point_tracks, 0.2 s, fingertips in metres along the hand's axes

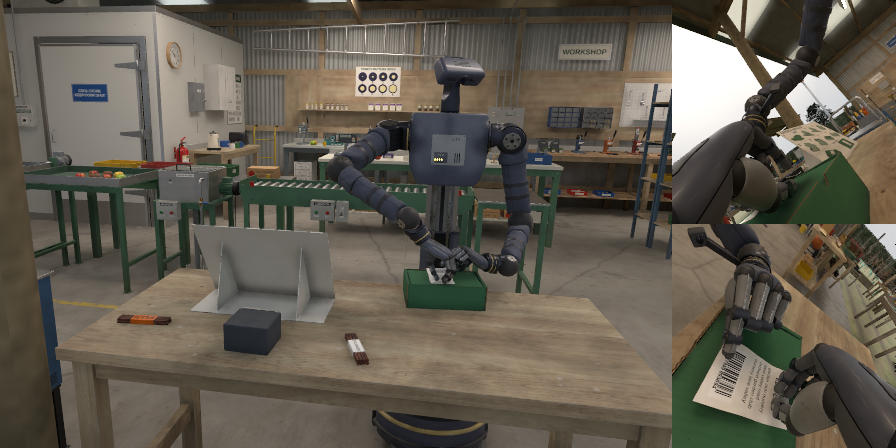R 334 173 1571, 2 98 22, 97 4 -24, 6, tips 17 38 122, 21 58 124, 4 60 124, -13 62 121, -28 64 109. L 367 143 1651, -88 47 -4, 44 85 28, 4, tips 13 -33 124, 16 -59 125, 6 -44 67, -10 -42 58, -22 -40 53. Base. Camera 611, 2 -97 -23
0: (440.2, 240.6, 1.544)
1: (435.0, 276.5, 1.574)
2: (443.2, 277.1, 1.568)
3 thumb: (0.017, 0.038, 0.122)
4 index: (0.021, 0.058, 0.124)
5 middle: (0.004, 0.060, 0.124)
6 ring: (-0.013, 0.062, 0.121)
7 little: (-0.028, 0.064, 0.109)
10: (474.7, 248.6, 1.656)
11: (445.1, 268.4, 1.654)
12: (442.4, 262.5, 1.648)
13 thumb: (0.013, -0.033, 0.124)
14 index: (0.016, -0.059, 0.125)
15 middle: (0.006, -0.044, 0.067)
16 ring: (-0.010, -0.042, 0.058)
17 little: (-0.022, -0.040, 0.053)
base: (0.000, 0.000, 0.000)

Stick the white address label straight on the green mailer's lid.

0: (440.1, 242.0, 1.546)
1: (435.3, 277.9, 1.575)
2: (442.8, 278.3, 1.570)
3 thumb: (0.016, 0.039, 0.122)
4 index: (0.021, 0.057, 0.124)
10: (475.4, 246.6, 1.668)
11: (446.2, 266.7, 1.667)
12: (443.1, 259.9, 1.659)
13 thumb: (0.015, -0.029, 0.124)
14 index: (0.015, -0.061, 0.125)
15 middle: (0.006, -0.042, 0.071)
16 ring: (-0.010, -0.041, 0.061)
17 little: (-0.021, -0.039, 0.058)
